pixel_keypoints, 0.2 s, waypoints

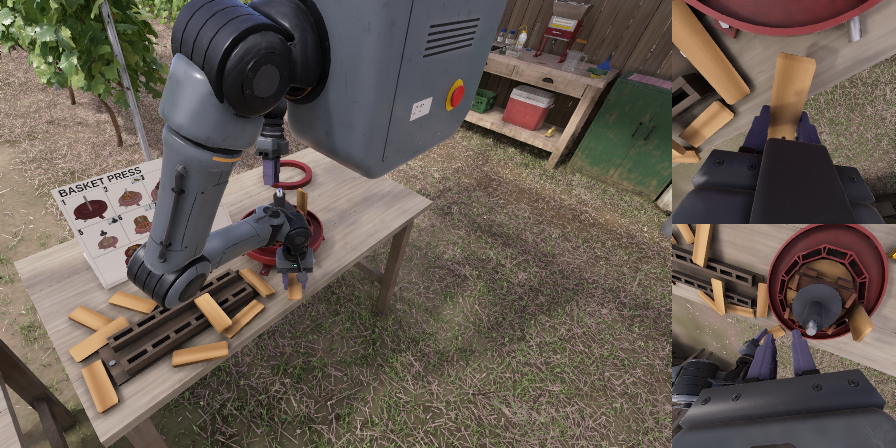R -188 -128 1008, -7 94 34, 29 -31 91, 24. L -118 170 990, -8 74 66, 99 -1 13, 39. Base. Camera 1610, 8 -77 -63

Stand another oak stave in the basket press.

R418378483415444456420442471 L446536441450575454444576459 B500500500
